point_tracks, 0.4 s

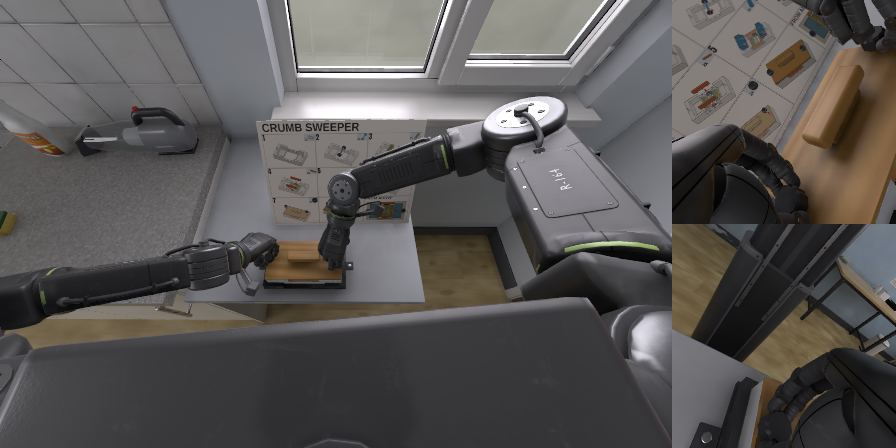R 7 88 606, 1 47 88, -32 84 -44, 21, tips 12 20 104, 20 54 106, 5 54 105, -8 34 55, -18 33 50. L -174 87 607, -1 47 88, -46 78 -42, 18, tips 13 -24 104, 20 -54 105, 5 -56 105, -8 -34 53, -18 -33 48. Base. Head -5 62. Camera 652, 0 -47 -88
0: (337.8, 238.1, 0.500)
1: (340.3, 249.9, 0.615)
2: (335.3, 264.4, 0.597)
3: (0.012, 0.020, 0.104)
4: (0.020, 0.054, 0.106)
5: (0.005, 0.054, 0.105)
6: (-0.008, 0.034, 0.055)
7: (-0.018, 0.033, 0.050)
10: (254.3, 237.2, 0.501)
11: (263.6, 262.8, 0.599)
12: (272.2, 250.4, 0.615)
13: (0.013, -0.024, 0.104)
14: (0.020, -0.054, 0.105)
15: (0.005, -0.056, 0.105)
16: (-0.008, -0.034, 0.053)
17: (-0.018, -0.033, 0.048)
base: (0.000, 0.000, 0.000)
head: (-0.087, 1.080)

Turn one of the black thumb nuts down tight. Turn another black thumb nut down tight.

0: (338.3, 237.5, 0.501)
1: (342.2, 254.8, 0.609)
2: (333.9, 258.6, 0.605)
3: (0.013, 0.032, 0.101)
4: (0.019, 0.046, 0.103)
5: (0.005, 0.048, 0.103)
6: (-0.008, 0.034, 0.052)
7: (-0.017, 0.033, 0.047)
10: (253.6, 237.1, 0.501)
11: (263.7, 258.6, 0.604)
12: (271.9, 254.3, 0.610)
13: (0.013, -0.037, 0.101)
14: (0.019, -0.048, 0.104)
15: (0.005, -0.050, 0.103)
16: (-0.008, -0.034, 0.051)
17: (-0.017, -0.033, 0.046)
